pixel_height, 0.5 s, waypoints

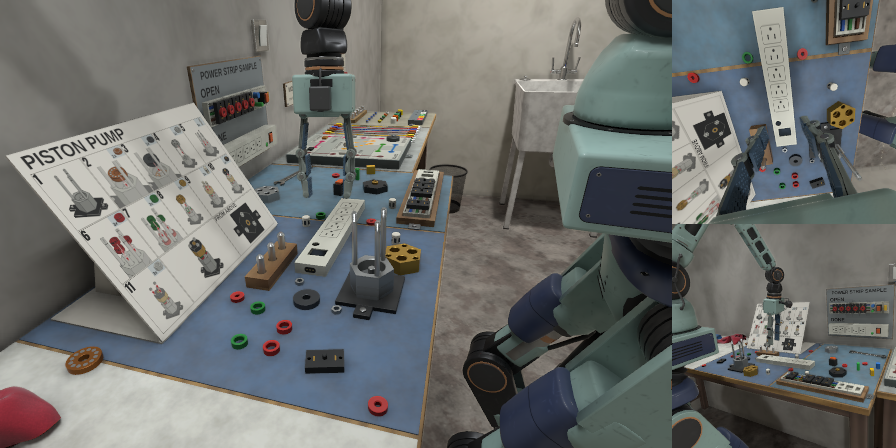R -24 246 666, -2 99 -13, 99 0 -15, 57. Base. Camera 368, -1 44 90, 100 3 0

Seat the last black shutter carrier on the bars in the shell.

R294215117492492501500 B500500500
